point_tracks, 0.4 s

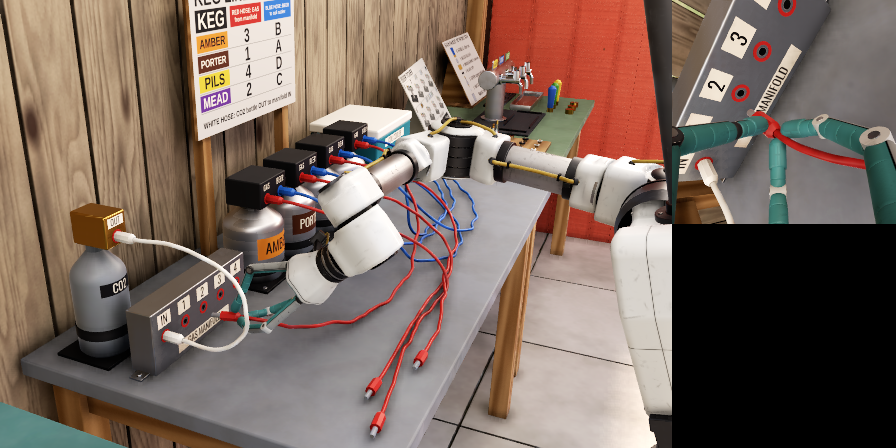R -152 160 1169, -70 47 54, 58 81 4, 13, tips 0 -23 200, 8 -1 197, -7 -2 196. Base. Camera 643, 0 -93 -37
0: (291.8, 288.2, 1.104)
1: (238.6, 310.2, 1.169)
2: (250.1, 326.1, 1.170)
3: (0.000, -0.023, 0.200)
4: (0.008, -0.001, 0.197)
5: (-0.007, -0.002, 0.196)
base: (0.000, 0.000, 0.000)

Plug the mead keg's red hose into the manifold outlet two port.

0: (280.3, 293.8, 1.094)
1: (232.5, 308.2, 1.172)
2: (242.1, 325.3, 1.172)
3: (0.000, -0.022, 0.199)
4: (-0.008, -0.005, 0.189)
5: (0.007, -0.005, 0.190)
